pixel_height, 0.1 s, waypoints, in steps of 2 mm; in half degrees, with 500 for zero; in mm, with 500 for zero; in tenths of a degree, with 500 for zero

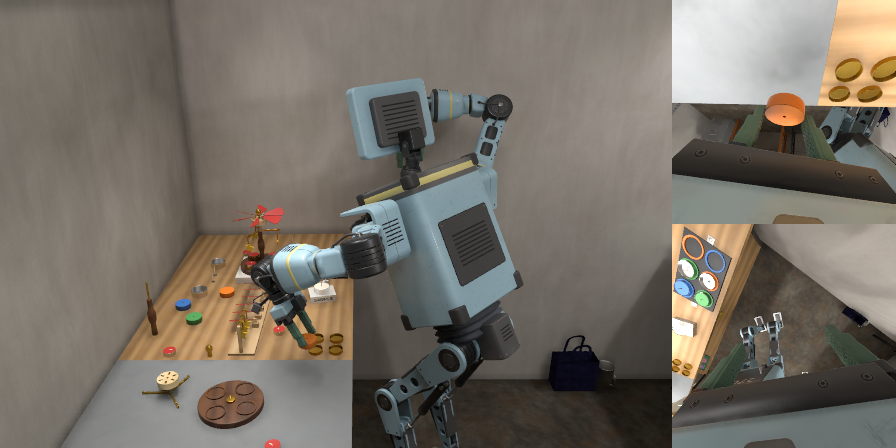R 268 592 2066, 0 100 0, 73 0 69, 110. L -104 857 1297, 47 87 -18, 35 1 94, 52. Base. Camera 1779, -1 38 93, 100 3 0

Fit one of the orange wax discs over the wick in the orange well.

R409160594500500500500 L308309471500508500497 B500500500
